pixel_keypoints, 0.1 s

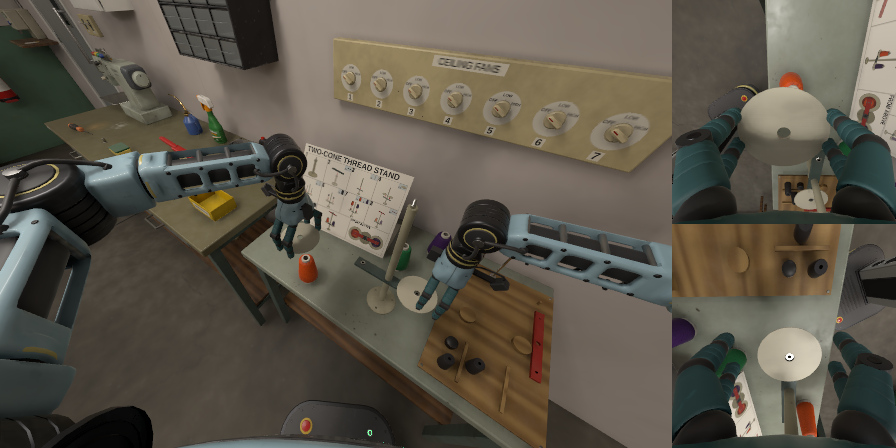R 238 153 526, -1 68 73, -58 59 -56, 103, tips 19 -60 131, 19 60 131, -19 60 131, -19 -60 131. L -92 30 567, 0 68 73, 57 -60 56, 85, tips 19 51 132, 19 -51 132, -19 -52 132, -19 51 132. Base. Camera 674, 0 -68 -74

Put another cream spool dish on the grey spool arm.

R653554432632572443618631442t500500500i500499500m500499500r500500500 L456463498475501492450534506t499485501i501521500m501525500r501478500 B500500500
